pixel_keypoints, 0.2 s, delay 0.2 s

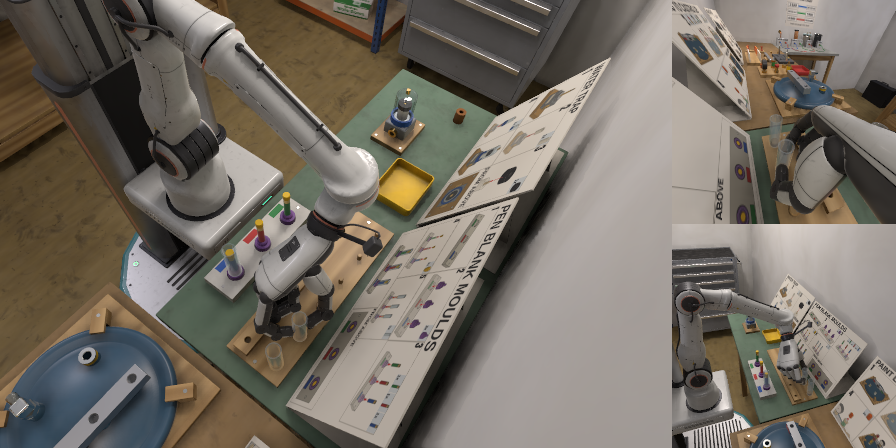R -66 191 775, 11 84 53, -94 26 -22, 8, tips 24 44 154, 27 85 157, 9 62 93, -14 58 83, -30 58 75. Camera 802, 6 -52 -85

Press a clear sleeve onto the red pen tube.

R450571472467648474456654476t503519492i502481490m500502496r499502497l500501497
